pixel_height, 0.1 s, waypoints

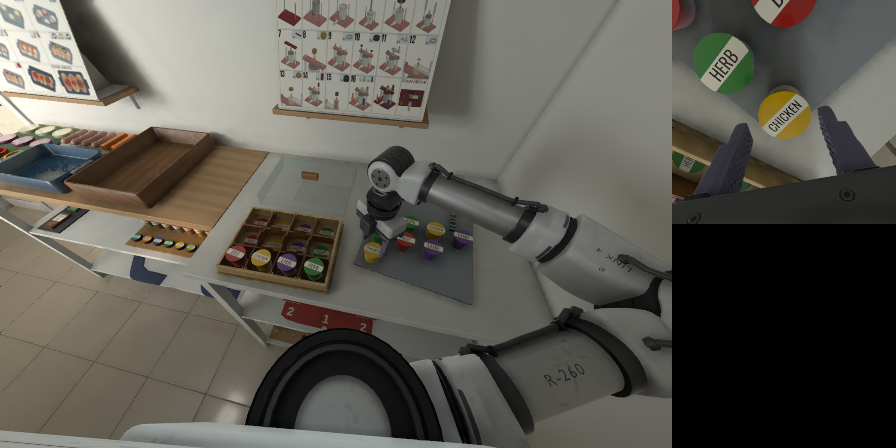R 97 460 332, 0 100 0, 56 0 -83, 58. Base. Camera 534, 0 76 65, 100 0 0

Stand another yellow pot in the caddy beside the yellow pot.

R373248052499499500500 B501500500
